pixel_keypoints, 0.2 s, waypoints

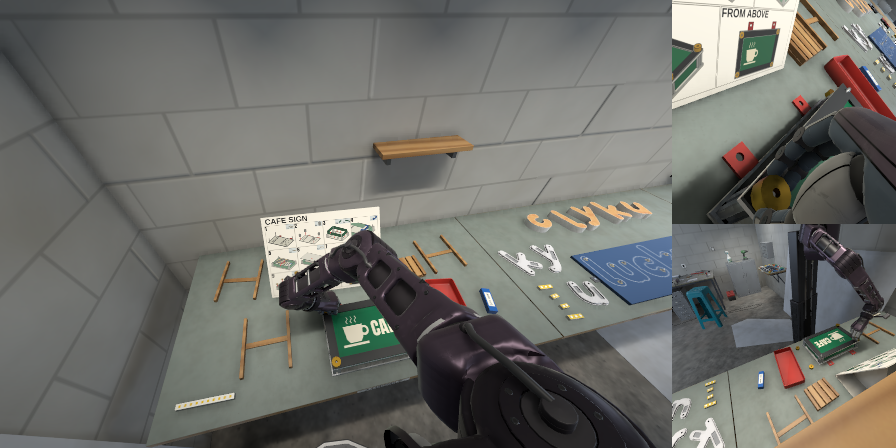R -29 276 757, 0 74 67, 91 -27 30, 21, tips 13 22 104, 20 56 105, 5 55 106, -8 34 55, -17 33 50. Base. Head -28 42. Camera 1607, 0 -74 -67

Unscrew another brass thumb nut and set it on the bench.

R489595501487630499492622502t501516496i499493499m500493497r500500497l500500498 B500500500
